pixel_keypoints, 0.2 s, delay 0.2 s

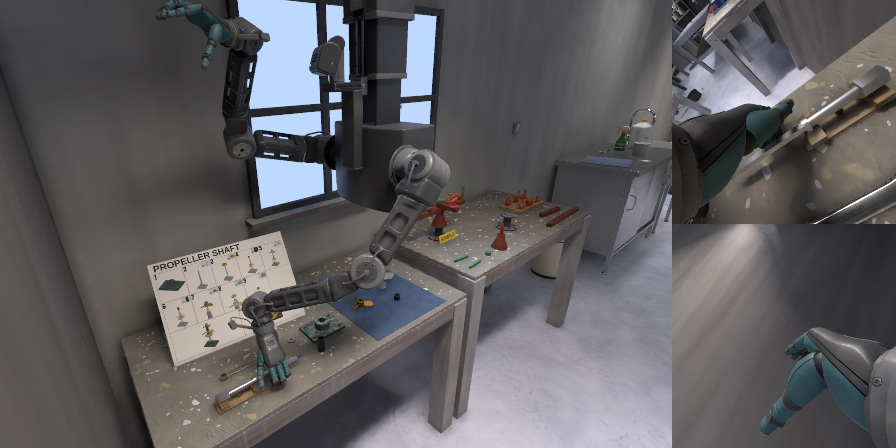R -321 -398 787, -29 82 -48, -36 -56 -74, 96, tips 15 -12 123, 21 106 124, 4 106 125, -13 107 122. L -206 462 1118, -9 85 52, -59 -46 66, 0, tips 64 -96 79, 23 -80 104, 4 -84 111, -13 -78 106. Base. Camera 851, -3 -93 -37

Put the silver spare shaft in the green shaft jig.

R377181500 L431682514429717513432724513t500500500i500500500m500500500r500499501 B500500500
